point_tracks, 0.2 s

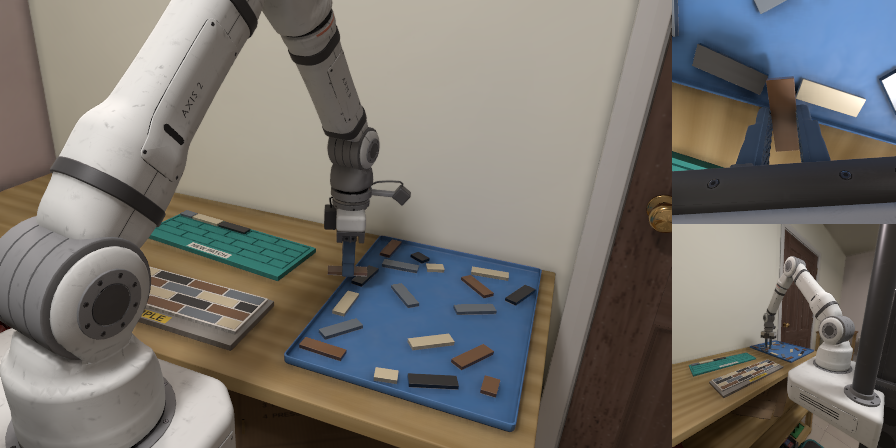R 22 75 1015, -3 91 42, 0 42 -91, 21. Base. Camera 549, 4 -91 -42
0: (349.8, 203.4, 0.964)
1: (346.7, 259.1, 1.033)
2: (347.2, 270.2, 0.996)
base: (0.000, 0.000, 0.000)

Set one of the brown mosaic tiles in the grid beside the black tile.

0: (328.6, 192.9, 1.000)
1: (327.3, 249.9, 1.060)
2: (326.1, 254.9, 1.042)
base: (0.000, 0.000, 0.001)
